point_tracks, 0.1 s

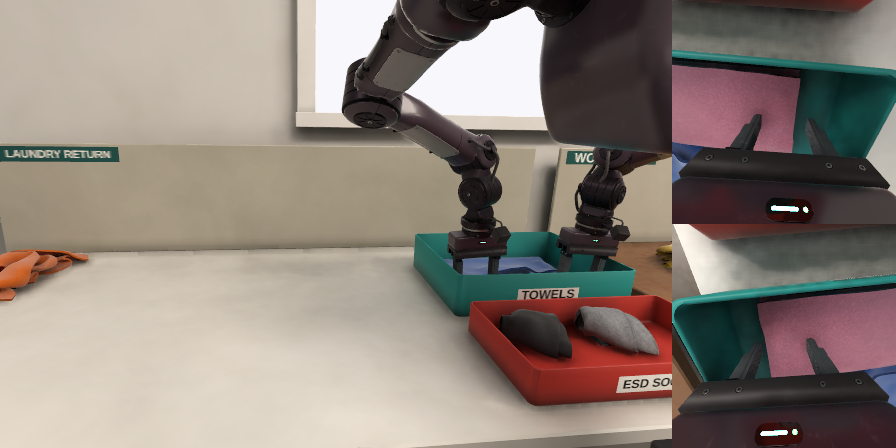R 535 130 956, -10 95 29, -99 -6 -13, 64. L 300 132 930, 5 95 30, -99 8 -9, 64. Base. Camera 1210, 2 -97 -25
0: (589.9, 230.1, 0.922)
1: (592.4, 282.1, 0.961)
2: (558.0, 280.3, 0.950)
10: (476.6, 231.6, 0.894)
11: (455.0, 285.7, 0.927)
12: (492.2, 282.3, 0.934)
base: (0.000, 0.000, 0.000)

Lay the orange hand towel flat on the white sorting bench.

0: (590.9, 229.2, 0.921)
1: (594.8, 280.8, 0.962)
2: (559.6, 279.8, 0.951)
10: (476.2, 230.5, 0.893)
11: (453.2, 284.4, 0.925)
12: (490.5, 281.8, 0.933)
